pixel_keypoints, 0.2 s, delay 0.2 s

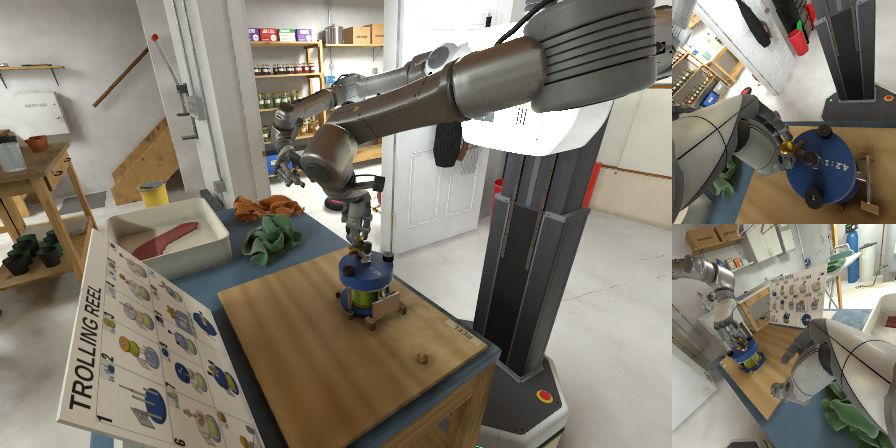R -87 -128 946, 71 68 -18, -55 38 -74, 21, tips 14 25 134, 17 77 135, 7 47 80, -11 44 71. L 50 29 706, 5 90 43, -34 42 -84, 18, tips 16 -33 134, 26 -67 135, 6 -68 135, -10 -43 67. Base. Camera 498, -4 -90 -43

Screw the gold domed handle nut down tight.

R442395501473432497466436504t500500500i499500500m500500500r500500500 L519441501516520519525516485t500491498i500503499m500503499r500500496 B500500500
